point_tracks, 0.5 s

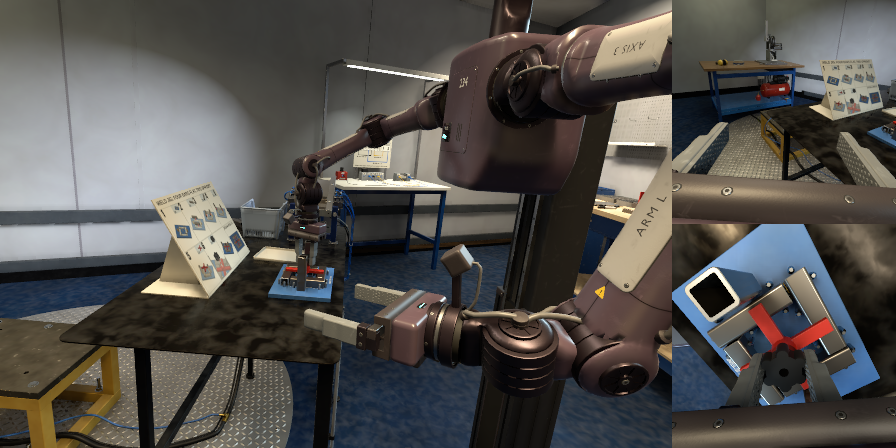R -94 110 1161, -7 97 23, -87 -17 46, 39. L 7 105 486, -84 -11 52, 53 -11 84, 110. Base. Camera 462, 7 -97 -23
0: (306.5, 220.9, 1.133)
1: (312.6, 260.6, 1.147)
2: (296.8, 256.6, 1.175)
10: (431.1, 327.8, 0.423)
11: (364.0, 290.6, 0.540)
12: (311.1, 320.6, 0.431)
base: (0.000, 0.000, 0.000)

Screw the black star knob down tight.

0: (306.3, 220.8, 1.133)
1: (302.9, 261.0, 1.137)
2: (305.7, 256.0, 1.184)
10: (430.8, 328.4, 0.423)
11: (363.8, 290.9, 0.540)
12: (310.8, 321.0, 0.431)
